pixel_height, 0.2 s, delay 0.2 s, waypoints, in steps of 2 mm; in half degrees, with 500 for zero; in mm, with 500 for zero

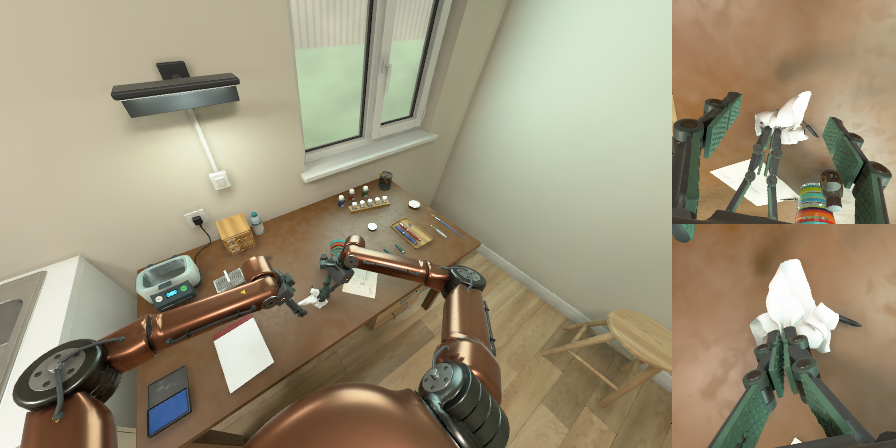R -55 847 445, -46 85 -28, -53 -1 85, 2. L -145 780 391, 26 95 16, -53 0 85, 90. Camera 1625, 0 70 71, 100 0 0

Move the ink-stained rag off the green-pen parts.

R323295389500500499502 L298299421501500500500
